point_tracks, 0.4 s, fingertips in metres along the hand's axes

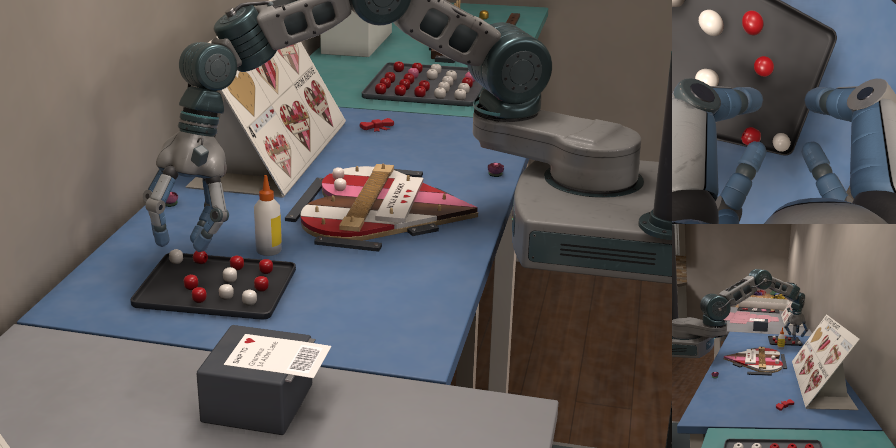R -239 16 1704, -18 98 13, -83 -22 52, 60, tips 0 -40 157, 39 0 157, 0 40 157, -40 0 157. Base. Camera 783, -1 -91 -41
0: (191.9, 156.9, 1.688)
1: (199.4, 239.5, 1.683)
2: (160.1, 227.8, 1.724)
3 thumb: (0.000, -0.040, 0.157)
4 index: (0.039, 0.000, 0.157)
5 middle: (0.000, 0.040, 0.157)
6 ring: (-0.040, 0.000, 0.157)
base: (0.000, 0.000, 0.000)

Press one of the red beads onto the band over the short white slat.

0: (194.8, 164.6, 1.691)
1: (202.1, 247.0, 1.687)
2: (163.0, 235.1, 1.728)
3 thumb: (0.000, -0.039, 0.157)
